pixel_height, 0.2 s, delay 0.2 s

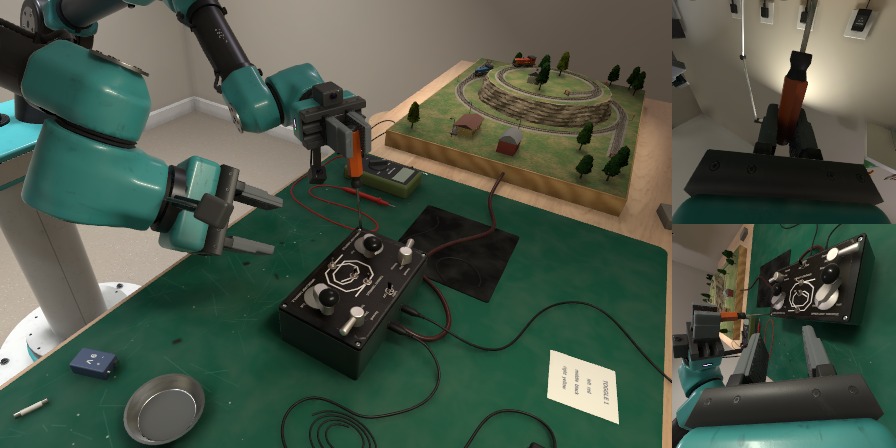R -73 316 419, 81 50 30, -13 66 -74, 44. L 36 263 544, 46 -3 -89, 88 -9 46, 17. Camera 465, 3 60 80, 100 -4 0

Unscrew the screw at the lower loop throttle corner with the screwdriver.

R261225149500500500500 L355141198494464507483
